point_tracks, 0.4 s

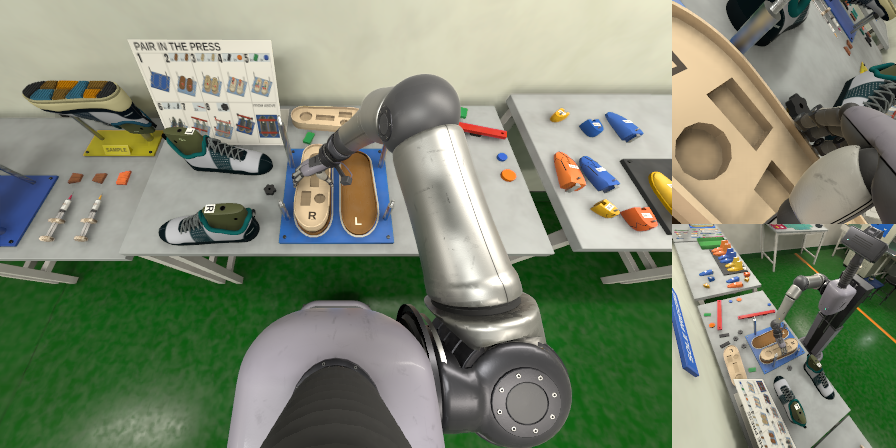R -71 -121 694, -2 41 91, -100 0 -2, 81, tips 13 -17 100, 17 93 101, 3 90 105, -10 89 103. Base. Head 0 66. Camera 1443, 0 -41 -91
0: (308.6, 157.8, 0.584)
1: (328.2, 184.0, 0.695)
2: (295.6, 183.7, 0.692)
3: (0.013, -0.017, 0.100)
4: (0.017, 0.093, 0.101)
5: (0.003, 0.090, 0.105)
6: (-0.010, 0.089, 0.103)
base: (0.000, 0.000, 0.000)
head: (0.000, 1.151)

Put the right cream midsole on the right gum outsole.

0: (308.7, 160.7, 0.591)
1: (328.0, 185.7, 0.703)
2: (295.8, 185.9, 0.700)
3: (0.011, -0.010, 0.102)
4: (0.018, 0.086, 0.103)
5: (0.004, 0.081, 0.106)
6: (-0.010, 0.083, 0.104)
head: (0.002, 1.150)
